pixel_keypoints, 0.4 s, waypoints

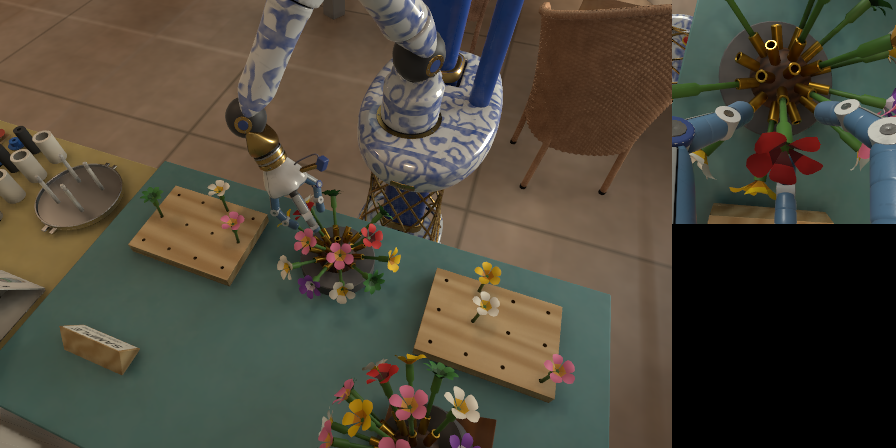R -57 -11 910, 42 73 54, -57 68 -46, 57, tips 0 -37 146, 32 18 146, -31 20 146. Base. Camera 867, -1 -59 -81

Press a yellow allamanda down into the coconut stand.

R437407481478455485453495480t500498500i502501500m489499500 B500500500
